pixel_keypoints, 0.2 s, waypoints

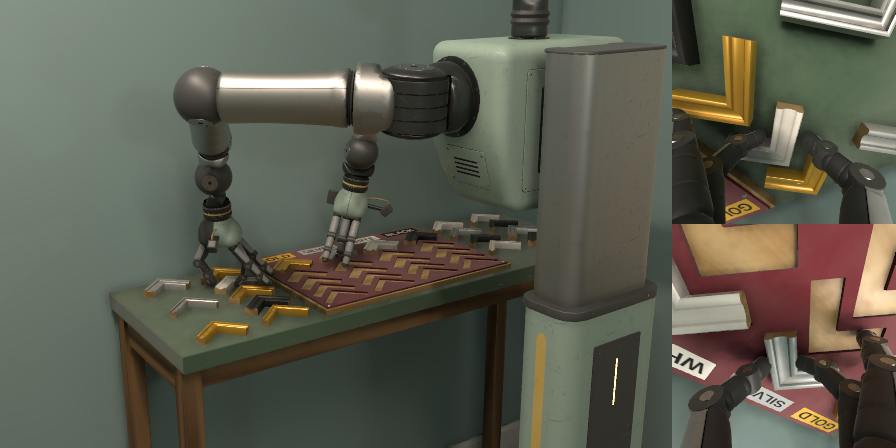R 17 57 1972, -17 94 30, -21 26 -94, 24, tips 0 -22 144, 23 80 145, 0 19 146, -23 88 140. L -237 118 1814, 5 92 40, -99 0 12, 38, tips 0 29 145, 23 -96 135, 0 -27 147, -23 -96 135. Base. Camera 636, -1 -96 -28

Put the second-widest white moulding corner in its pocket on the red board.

R515463500507532496505538503t500510496i500500500m500485494r500500500 L383505499378581499401581500t500496500i500494494m500503500r500494494 B500500500
